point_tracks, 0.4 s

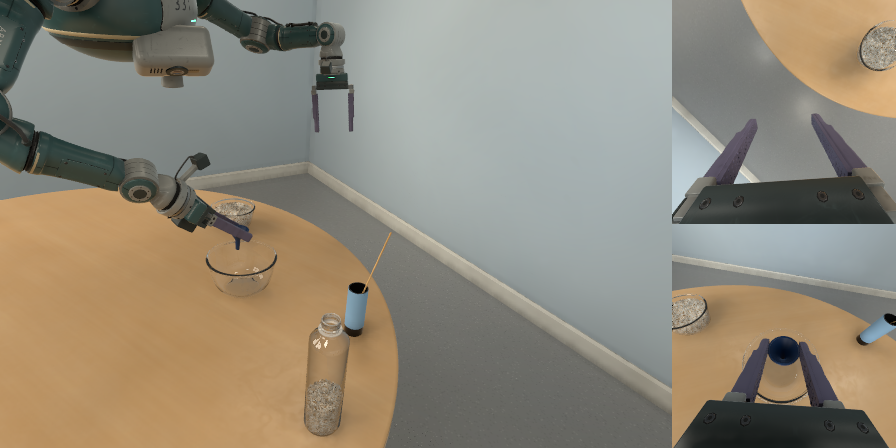R -197 13 875, 55 37 75, 64 40 -66, 43. L -6 -261 1161, 3 94 34, -100 1 8, 80. Camera 569, 8 -89 -46
0: (190.8, 206.1, 0.785)
1: (230.8, 223.5, 0.896)
2: (245.7, 236.0, 0.854)
10: (331.4, 79.5, 1.120)
11: (314.5, 126.7, 1.165)
12: (351.5, 125.8, 1.157)

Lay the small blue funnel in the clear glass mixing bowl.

0: (198.2, 211.2, 0.798)
1: (232.6, 234.1, 0.906)
2: (246.5, 246.2, 0.868)
10: (331.4, 79.4, 1.120)
11: (314.6, 126.7, 1.165)
12: (351.5, 125.8, 1.157)
